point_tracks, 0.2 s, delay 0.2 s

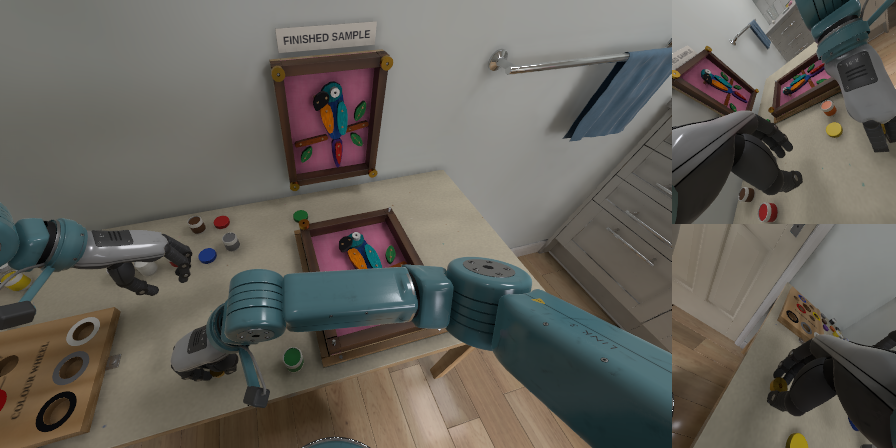R -197 240 457, 0 66 75, -100 3 -3, 18, tips 15 30 124, 23 62 125, 6 64 125. L -285 96 462, 0 66 75, -77 48 -42, 31, tips 15 -24 124, 24 -70 125, 7 -70 125. Base. Head 0 49. Camera 555, 0 -66 -75
0: (187.3, 343.9, 0.367)
1: (227.9, 367.4, 0.458)
2: (204.5, 368.6, 0.457)
3: (0.015, 0.030, 0.124)
4: (0.023, 0.062, 0.125)
5: (0.006, 0.064, 0.125)
10: (124.0, 235.3, 0.372)
11: (149.3, 288.9, 0.452)
12: (180.4, 271.6, 0.473)
13: (0.015, -0.024, 0.124)
14: (0.024, -0.070, 0.125)
15: (0.007, -0.070, 0.125)
base: (0.000, 0.000, 0.000)
head: (0.000, 0.849)

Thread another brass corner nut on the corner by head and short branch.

0: (204.4, 306.9, 0.356)
1: (237.6, 339.2, 0.446)
2: (223.5, 338.9, 0.446)
3: (0.015, 0.035, 0.123)
4: (0.023, 0.060, 0.124)
5: (0.006, 0.060, 0.124)
10: (124.0, 235.3, 0.372)
11: (149.4, 288.8, 0.452)
12: (180.3, 271.7, 0.473)
13: (0.014, -0.024, 0.124)
15: (0.006, -0.070, 0.125)
head: (-0.001, 0.849)
